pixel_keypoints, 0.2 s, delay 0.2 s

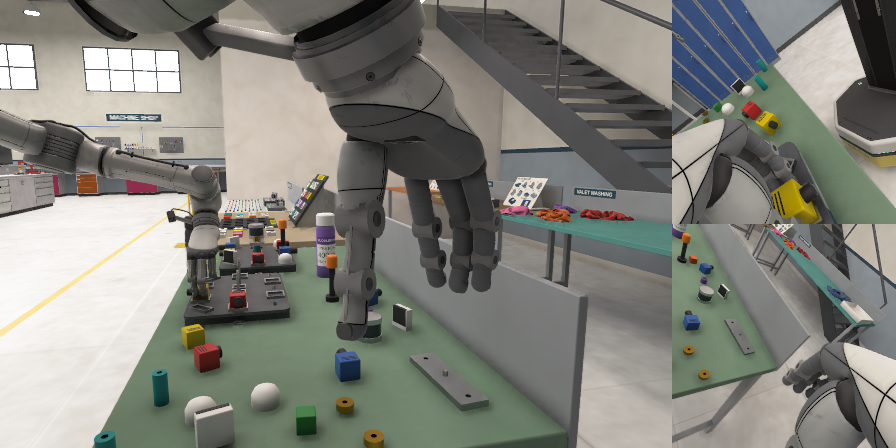R 45 45 290, 1 99 15, 68 -12 72, 104, tips 9 -10 133, 25 112 135, 6 113 135, -11 113 131. L -318 151 1000, 1 99 14, -22 -14 97, 28, tips 15 -26 134, 25 -70 136, 7 -71 135, -11 -47 60. Base. Camera 349, -1 -99 -15

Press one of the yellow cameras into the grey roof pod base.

R569329502506634502611571501t500500500i500500500m500500500r500500500 L361531502365603494363610509t505459483i497523492m499519492r500500500 B500500500
